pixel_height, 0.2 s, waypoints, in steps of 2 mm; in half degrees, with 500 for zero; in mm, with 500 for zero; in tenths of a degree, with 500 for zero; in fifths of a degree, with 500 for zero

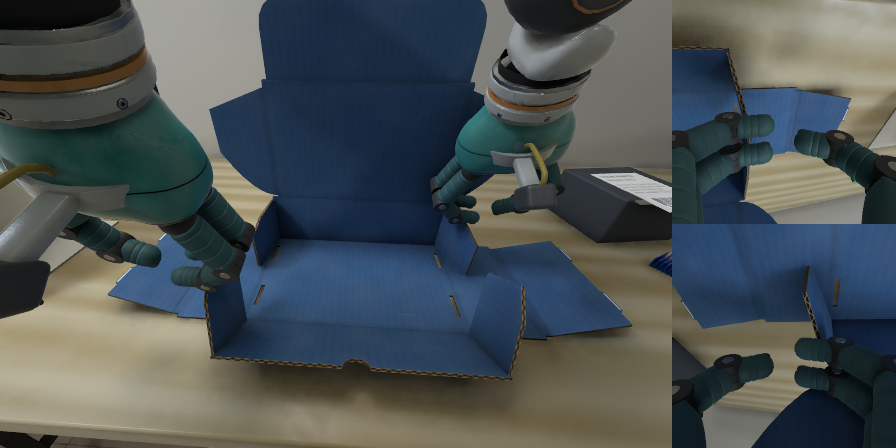R 182 173 277, 22 91 35, -97 17 16, 14, tips 0 -16 130, 12 16 131, -12 15 131. L -134 150 160, -21 93 30, -97 -23 2, 14, tips 0 16 130, 12 -15 130, -12 -15 130. Base. Head 0 34. Camera 1047, 0 56 83, 100 0 0

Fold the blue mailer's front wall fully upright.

R481219431500501497506t500500500i500512507m500500500 L178267445500499500501t500500500i500500500m500500500 B500500500 E501500
